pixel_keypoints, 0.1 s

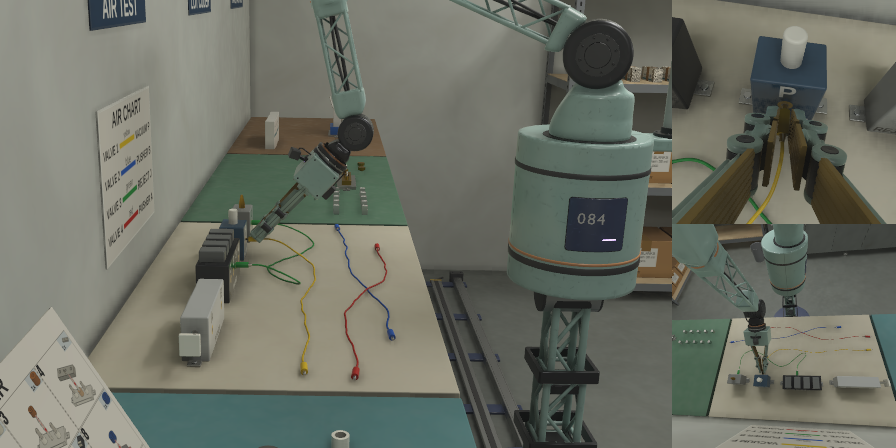R -184 17 1997, -69 70 21, 1 -27 96, 11. Base. Camera 1484, 2 -96 -27

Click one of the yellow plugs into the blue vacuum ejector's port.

R453458500420510503420507498 B500500500
